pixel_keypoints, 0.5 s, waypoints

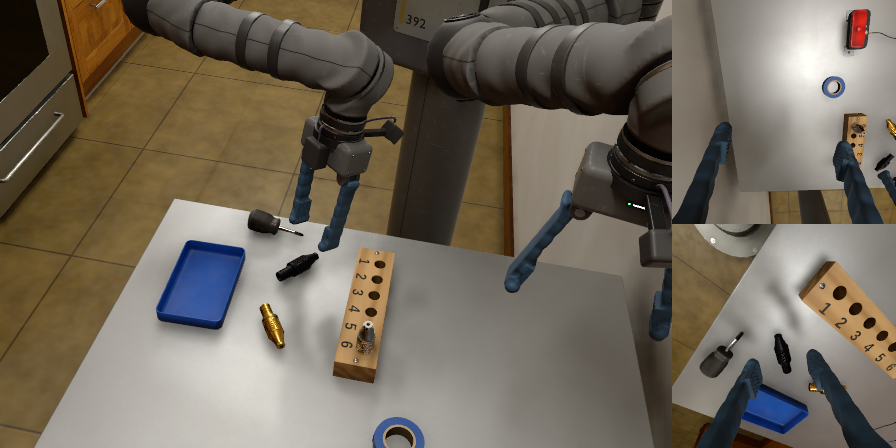R -32 4 993, -23 81 54, 62 55 -56, 56. L 244 73 652, -7 73 68, -92 -30 23, 124. Camera 759, 7 -73 -68

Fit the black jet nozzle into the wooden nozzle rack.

R486454541451531533483573537
